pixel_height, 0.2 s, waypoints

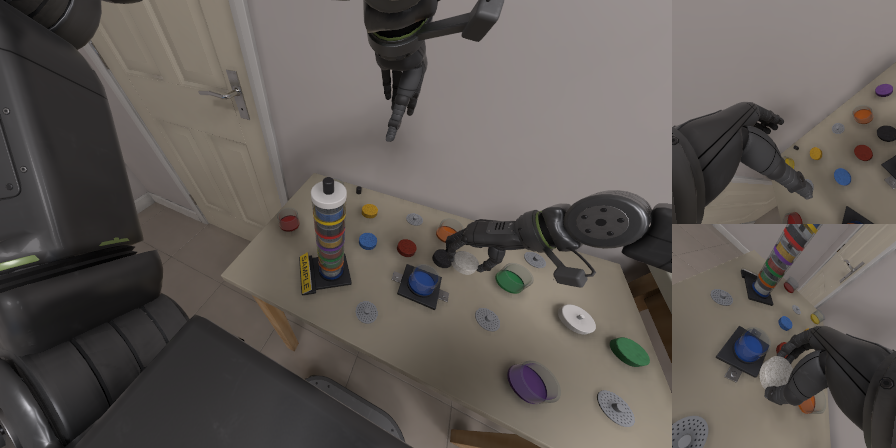R 260 387 241, 1 100 1, -82 0 57, 39, tips 13 12 104, 20 64 105, 5 65 105, -8 36 47, -18 35 43. L 100 157 352, 0 100 0, -44 0 -90, 81, tips 13 10 103, 18 -89 104, 3 -90 105, -11 -90 102, -24 -88 86. Base. Camera 488, 0 75 66, 100 0 0

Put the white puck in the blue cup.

R435263096500485501485t501519497i499491499m500491498r500499501l500500500 L399119332500500500500 B500500500
